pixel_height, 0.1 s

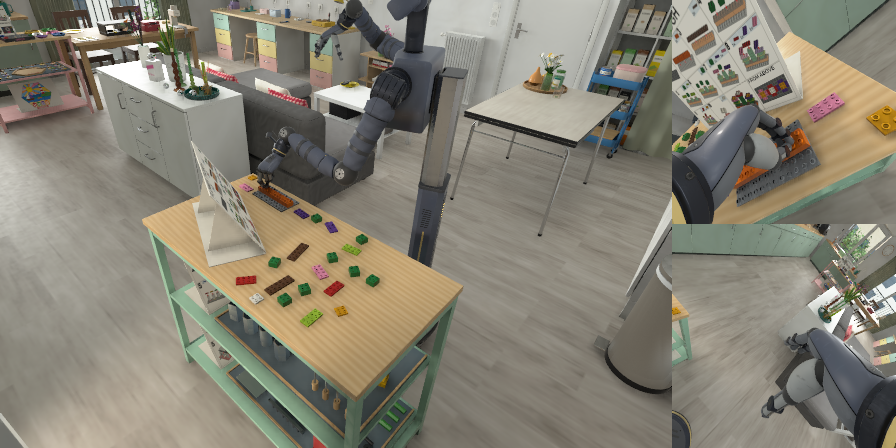R -21 429 1921, 0 100 0, -92 0 38, 96, tips 15 -12 123, 21 106 124, 4 106 125, -13 107 122, -28 104 102. L -270 853 1504, -3 100 -1, 70 3 71, 0, tips 15 -44 121, 23 -53 124, 6 -54 123, -10 -41 57, -22 -41 52. Base. Camera 893, 1 57 82, 100 -3 0

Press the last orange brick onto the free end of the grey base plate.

R328055464 L266182047500500499500t501495499i499504499m500501500r500500500l500500500 B500500500
